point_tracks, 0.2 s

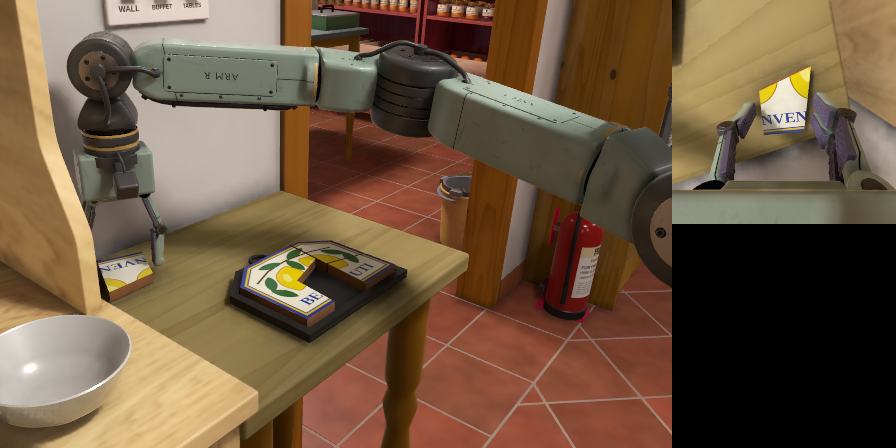R -273 45 801, -4 91 41, -88 16 -44, 71. Base. Camera 409, 4 -91 -41
0: (113.6, 169.6, 0.752)
1: (158.9, 251.3, 0.821)
2: (85.9, 264.2, 0.780)
base: (0.000, 0.000, 0.000)

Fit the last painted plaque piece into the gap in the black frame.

0: (113.8, 171.9, 0.753)
1: (143.7, 256.1, 0.813)
2: (102.9, 263.4, 0.790)
